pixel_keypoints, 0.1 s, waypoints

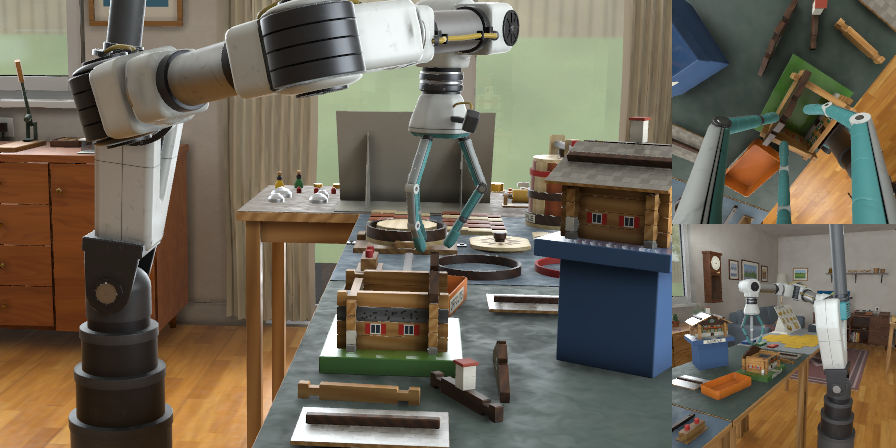R 140 21 1483, -2 99 16, -100 -3 9, 52, tips 0 -16 199, 35 20 199, -35 21 200. Base. Camera 425, 1 -99 -16

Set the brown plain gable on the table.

R601396500622525500575522500t500500500i501501500m500500500 B500501500
